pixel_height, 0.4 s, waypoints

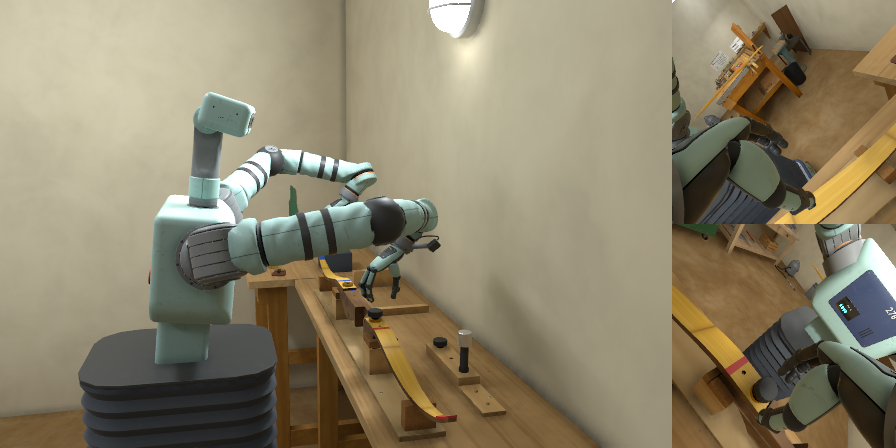R 102 412 1313, -1 100 0, -94 0 -35, 44, tips 12 11 104, 18 67 105, 3 68 105. L -17 365 1814, 1 100 1, 98 -1 18, 58, tips 13 -4 105, 17 -74 105, 3 -75 106. Base. Camera 583, 0 18 98, 100 1 0

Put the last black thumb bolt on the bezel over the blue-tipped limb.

R392291177499403499501t500499500i500500500m500500500 L331232218500500500501t500500500i500500500m500500500 B500500500
